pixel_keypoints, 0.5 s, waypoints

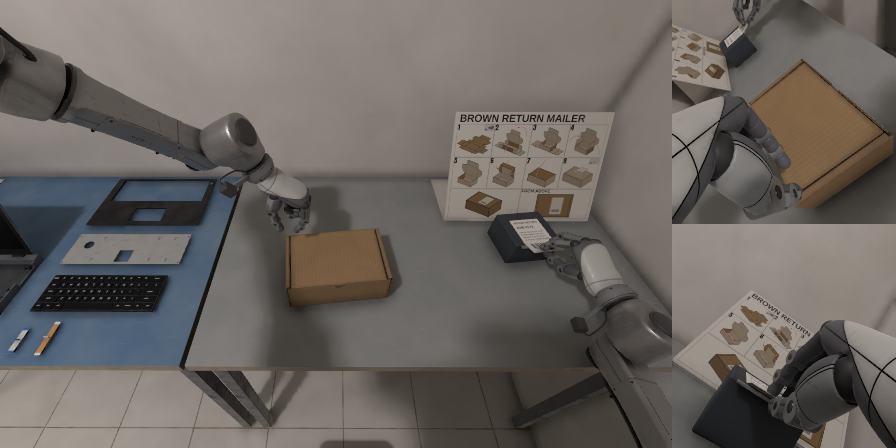R 502 62 720, -8 -12 99, -6 -99 -13, 0, tips 17 42 134, 26 57 135, 7 57 135, -11 45 65. L -107 7 696, -14 68 72, -99 -6 -13, 9, tips 16 -32 134, 16 -68 135, 7 -47 80, -11 -43 71. Base. Head 0 47. Camera 658, 0 -68 -73

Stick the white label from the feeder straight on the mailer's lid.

R774526436722518447722504446t501512496i498494498m499494497r500501496 L454443500445503499461504501t500501501i500500500m500500500r500500500 B500500500
